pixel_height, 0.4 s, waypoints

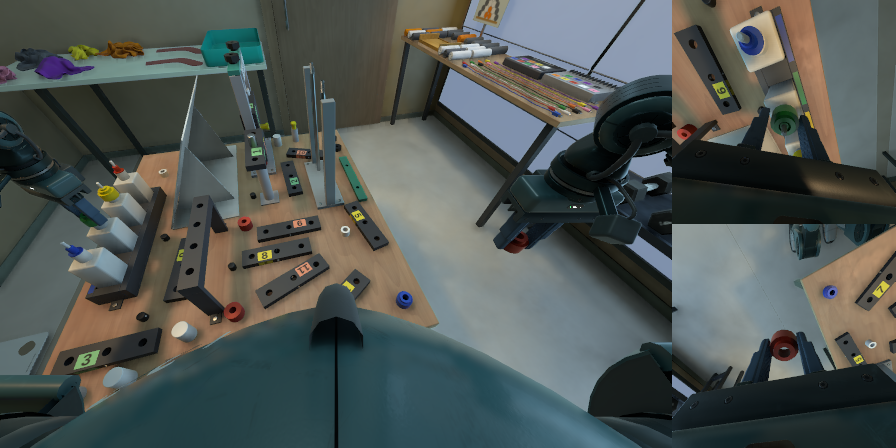R 300 316 229, 0 100 1, -100 0 -1, 35. L -557 394 352, 0 100 1, -95 0 31, 40. Base. Head 0 50. Camera 547, 0 77 64, 100 0 0

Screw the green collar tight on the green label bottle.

R514240230500500500465 L089216153501578500460 B500500500 E500500
